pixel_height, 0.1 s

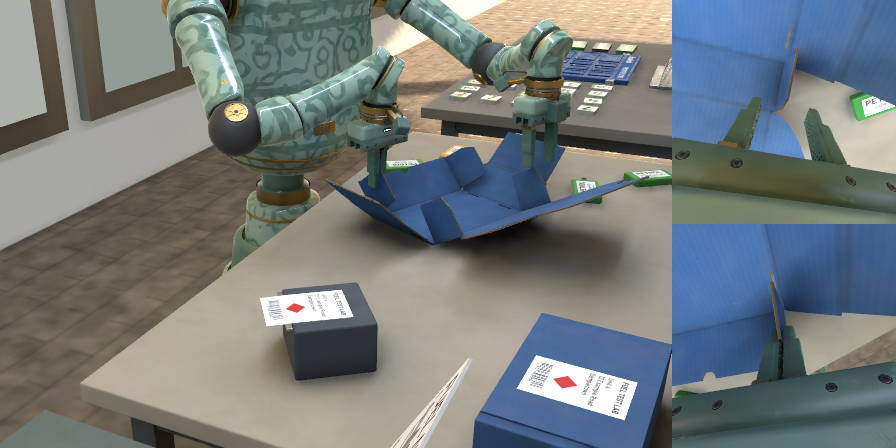R 75 511 1394, -2 100 3, -78 0 -62, 2. L 383 469 1401, 3 100 -4, 79 1 62, 50. Base. Camera 589, 0 40 92, 100 0 0

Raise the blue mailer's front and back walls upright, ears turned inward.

R375179078500500500498 L538163109 B500500500
